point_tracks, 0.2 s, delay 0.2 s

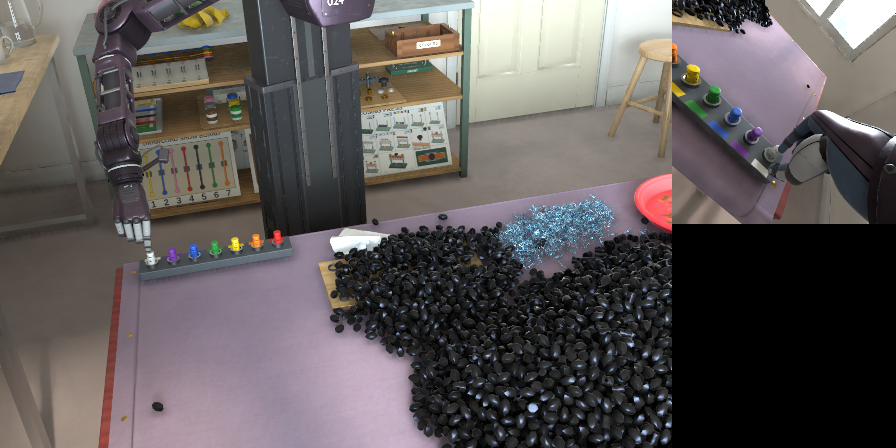R -355 35 1353, 7 87 49, 29 45 -84, 9, tips 12 24 105, 13 54 105, 6 37 62, -9 34 56, -18 33 50. Base. Camera 733, -7 -87 -49
0: (132.9, 184.6, 1.294)
1: (145.7, 238.2, 1.365)
2: (146.8, 245.5, 1.341)
3: (0.012, 0.024, 0.105)
4: (0.013, 0.054, 0.105)
5: (0.006, 0.037, 0.062)
6: (-0.009, 0.034, 0.056)
7: (-0.018, 0.033, 0.050)
base: (0.000, 0.000, 0.000)

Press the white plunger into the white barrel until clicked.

0: (133.8, 189.0, 1.300)
1: (146.5, 241.9, 1.372)
2: (147.6, 249.3, 1.347)
4: (0.013, 0.054, 0.106)
